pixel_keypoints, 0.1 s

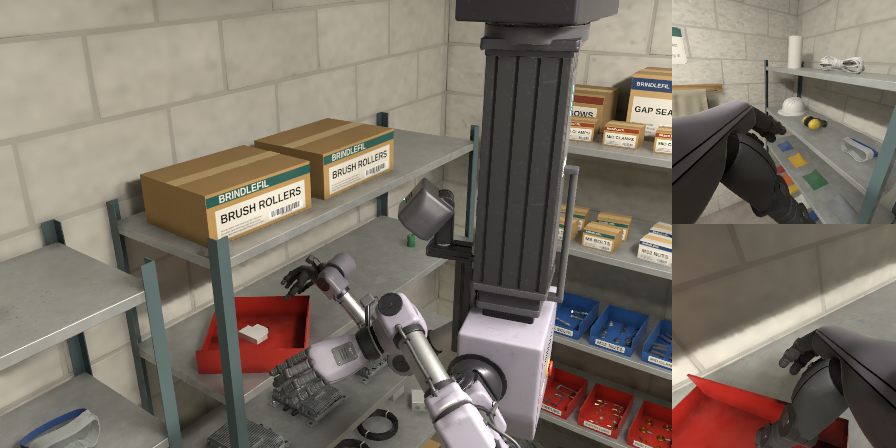R -154 207 2006, -74 65 17, -12 -38 92, 74, tips 15 1 124, 24 90 125, 5 90 125, -15 90 122, -36 85 110. L -66 283 1222, -56 54 62, 74 -2 68, 96, tips 15 12 123, 26 -105 124, 5 -106 125, -16 -106 122, -40 -102 103. Base. Camera 2400, -3 -92 -38

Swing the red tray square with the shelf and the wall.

R478570504451614509450597500t500511500i499489500m500489500r501490500l502491500
